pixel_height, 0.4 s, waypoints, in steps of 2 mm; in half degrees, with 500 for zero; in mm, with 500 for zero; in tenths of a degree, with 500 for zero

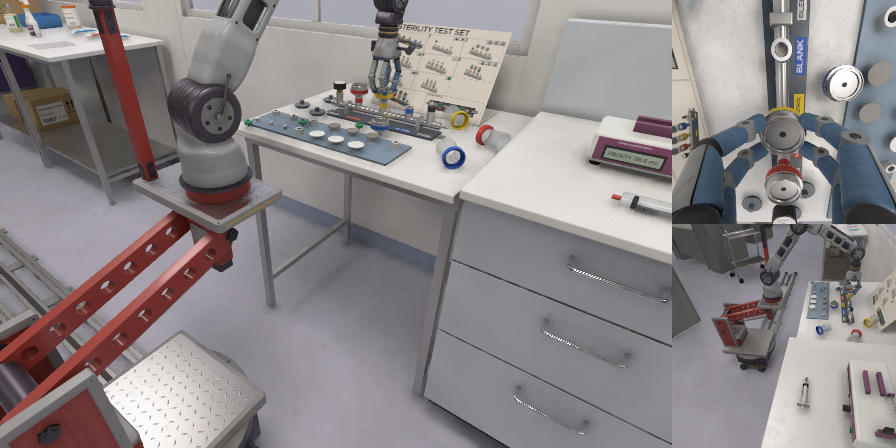R 154 340 1298, -1 100 0, -59 0 -81, 35, tips 19 -26 146, 18 24 147, -18 24 147, -18 -27 147. Base. Camera 1316, 0 55 83, 100 0 0

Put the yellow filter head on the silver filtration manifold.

R383087488500502500505t500496500i500503500m500503500r500497500
